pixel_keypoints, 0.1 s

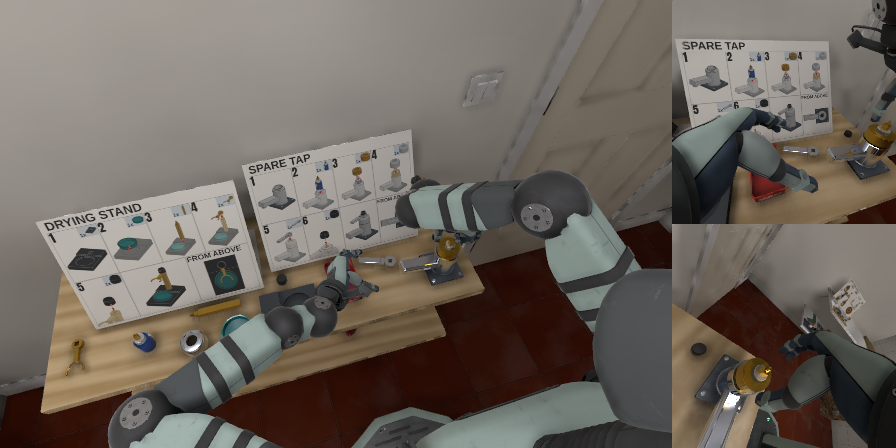R 274 33 881, 2 56 83, 100 -3 0, 61, tips 12 3 104, 20 76 105, 5 76 105, -8 34 55. L 64 102 829, 72 11 68, 39 75 -53, 80, tips 13 7 104, 20 -85 105, 5 -86 105, -8 -34 55. Base. Camera 909, -3 -56 -83

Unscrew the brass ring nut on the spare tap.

R630474500597520500635519500t500500500i500500500m500500500r500500500 L488564502t500500500i500499500m501499500r500500500 B500500500
